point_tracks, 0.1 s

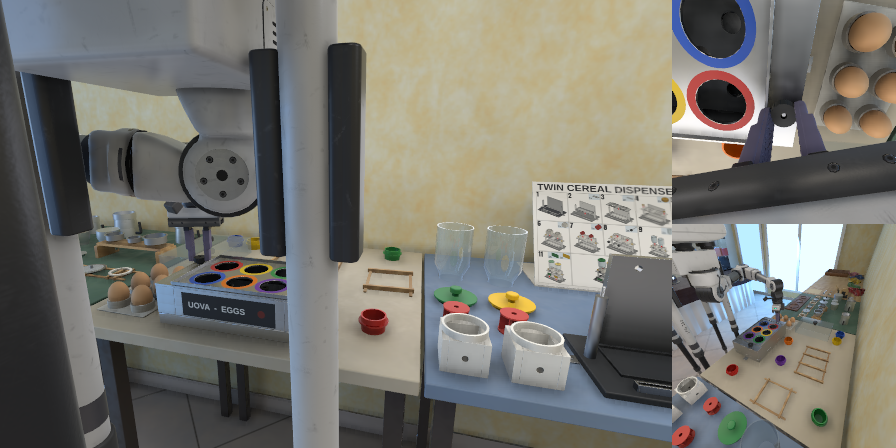R -317 73 799, -1 97 23, -100 1 -10, 24. Base. Camera 370, 1 -97 -23
0: (194.7, 203.3, 0.771)
1: (208.7, 253.9, 0.801)
2: (189.1, 254.3, 0.797)
base: (0.000, 0.000, 0.000)

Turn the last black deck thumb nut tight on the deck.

0: (194.6, 203.3, 0.771)
1: (202.4, 254.6, 0.795)
2: (195.3, 253.5, 0.802)
